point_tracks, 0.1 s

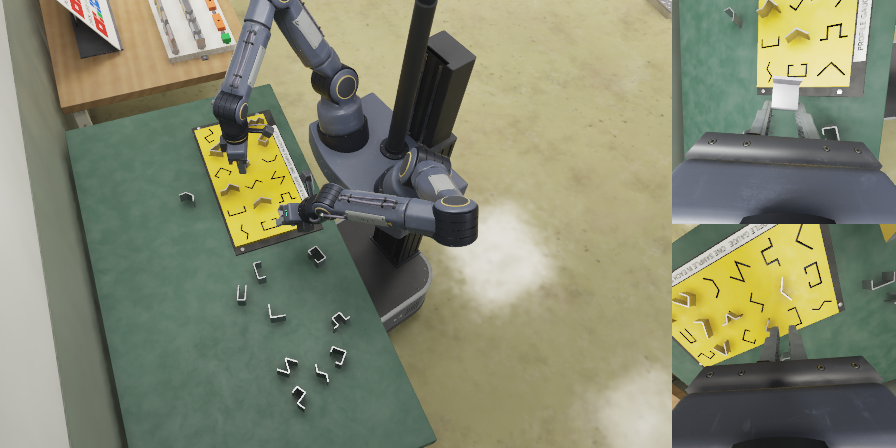R -259 -159 1607, 0 57 82, 5 82 -57, 13. L -132 -5 1557, -53 21 82, 84 -2 54, 33. Base. Camera 1457, 6 -54 -84
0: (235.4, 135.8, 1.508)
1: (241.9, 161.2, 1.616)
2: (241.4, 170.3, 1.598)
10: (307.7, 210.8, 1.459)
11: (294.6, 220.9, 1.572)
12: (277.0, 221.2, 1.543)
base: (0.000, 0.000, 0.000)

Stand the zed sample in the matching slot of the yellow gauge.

0: (234.1, 138.7, 1.506)
1: (246.6, 166.3, 1.608)
2: (246.0, 174.9, 1.587)
10: (304.3, 209.9, 1.462)
11: (284.5, 219.6, 1.564)
12: (278.0, 218.4, 1.553)
